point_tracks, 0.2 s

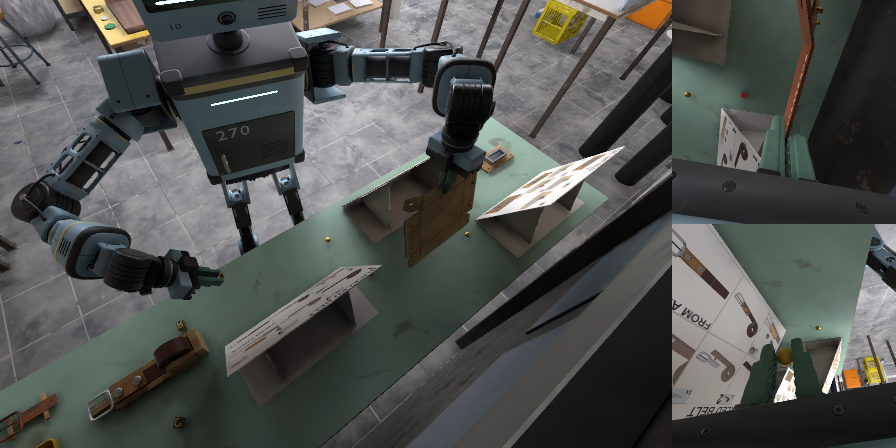R -304 136 835, 57 21 79, -49 -68 54, 17. L 253 -86 763, 6 64 77, 61 58 -53, 2. Base. Camera 1795, 3 -55 -83
0: (169.2, 272.2, 0.740)
1: (217.3, 282.4, 0.825)
2: (213.0, 271.2, 0.845)
10: (456.1, 142.8, 0.671)
11: (448.2, 188.2, 0.757)
12: (440.7, 183.2, 0.769)
base: (0.000, 0.000, 0.000)

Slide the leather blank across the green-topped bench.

0: (168.9, 272.4, 0.740)
1: (216.1, 280.0, 0.830)
2: (213.8, 273.9, 0.840)
10: (456.0, 142.8, 0.670)
11: (447.8, 188.0, 0.757)
12: (441.0, 183.4, 0.767)
base: (-0.020, -0.032, 0.045)
